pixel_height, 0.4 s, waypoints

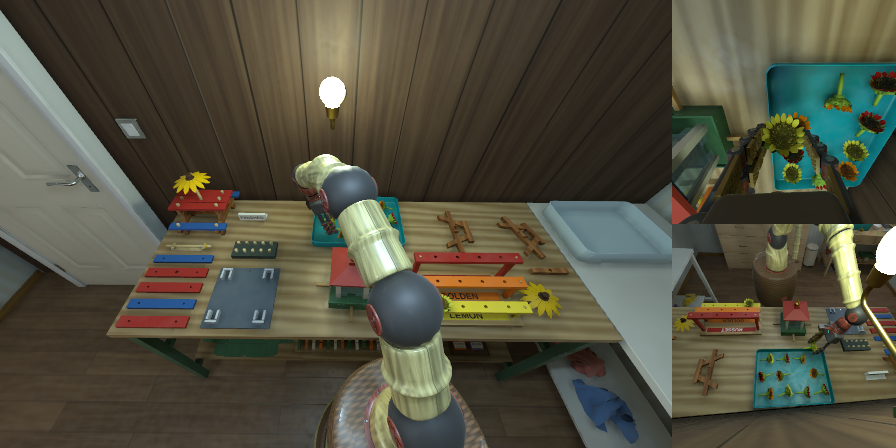R -15 799 713, 33 94 3, -1 -3 100, 56. Base. Camera 926, 0 74 67, 100 0 0

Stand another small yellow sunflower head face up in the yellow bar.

R359225196505492528496 B500500500
